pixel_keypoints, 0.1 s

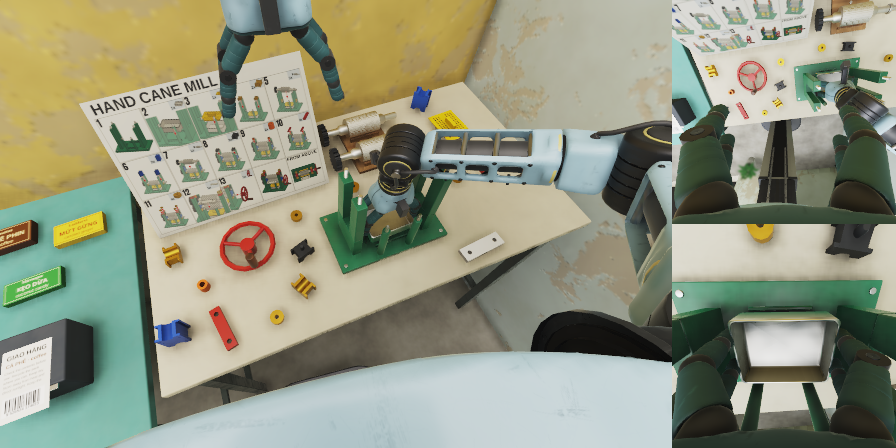R 110 -20 696, 3 42 91, 93 -35 13, 98, tips 19 -57 132, 19 58 132, -19 58 132, -19 -57 132. L -67 -165 387, 0 50 87, 97 -20 12, 112, tips 19 66 131, 19 -66 131, -19 -66 131, -19 66 131. Base. Camera 651, 0 -50 -87

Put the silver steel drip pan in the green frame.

R555450513526502514568478510t500524502i500463500m500463500r500536500 L425133500496286500391310500
